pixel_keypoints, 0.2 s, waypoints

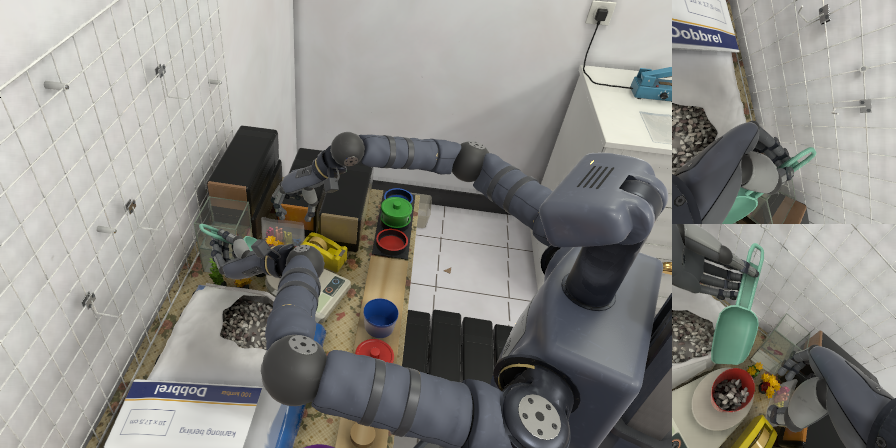R -97 -22 1294, -8 75 66, -99 -16 5, 45, tips 15 17 125, 24 76 125, 6 76 125, -10 40 66, -21 39 60. L -246 29 1146, -56 -61 56, 68 -73 -12, 0, tips 14 -38 124, 20 -52 125, 4 -51 125, -12 -49 121, -28 -48 109. Base. Camera 1044, 3 -74 -67

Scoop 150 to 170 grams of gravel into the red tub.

R460424500470488500446482500t500500500i500499500m500500500r499500500l500500500 L386595481375527489368535491t500472487i500516492m500508496r500503498l502501499 B500500500
